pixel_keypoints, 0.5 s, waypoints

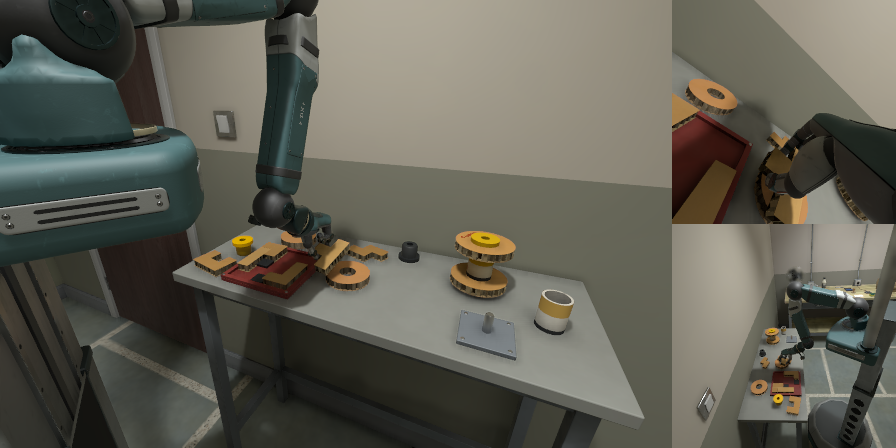R -37 63 781, 13 78 61, 56 -57 61, 17, tips 15 25 124, 15 70 126, 6 43 68. Base. Camera 439, -1 -92 -38

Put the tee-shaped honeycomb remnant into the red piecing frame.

R443473577440538550445532544t500504499i500495499m500500500 B500500500
